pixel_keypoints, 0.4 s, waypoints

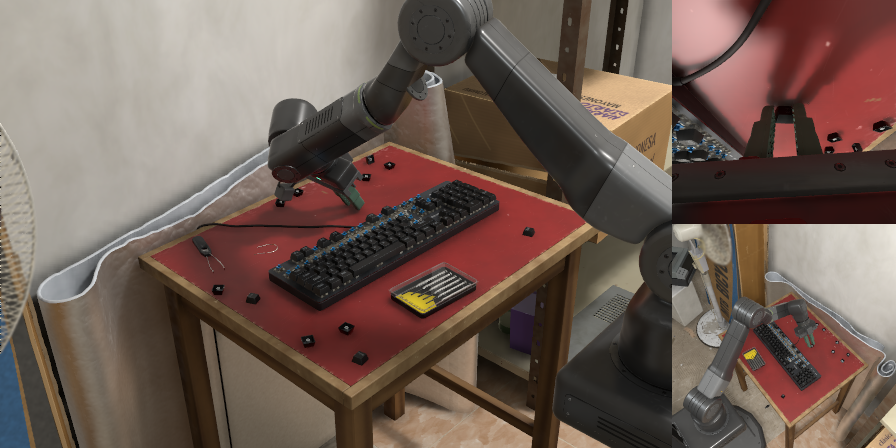R 31 -44 1477, 45 52 73, -68 -33 66, 17. Base. Camera 710, -5 -87 -49

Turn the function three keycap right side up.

R508372512523459500511451498 B500500500
